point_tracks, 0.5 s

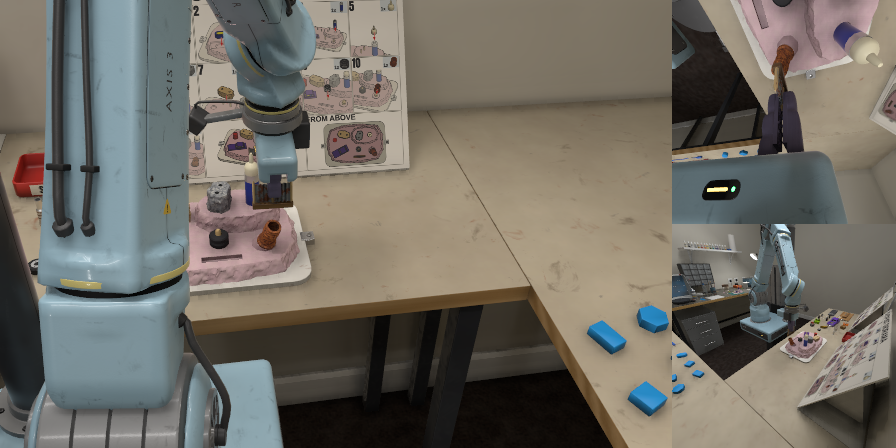R -78 -50 874, -4 78 62, -15 -62 77, 2. Camera 631, 4 -79 -61
0: (271.0, 97.3, 0.800)
1: (273.6, 188.1, 0.866)
2: (272.1, 177.9, 0.883)

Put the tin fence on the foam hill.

0: (211.3, 129.8, 0.798)
1: (218.6, 217.9, 0.864)
2: (217.7, 208.4, 0.879)
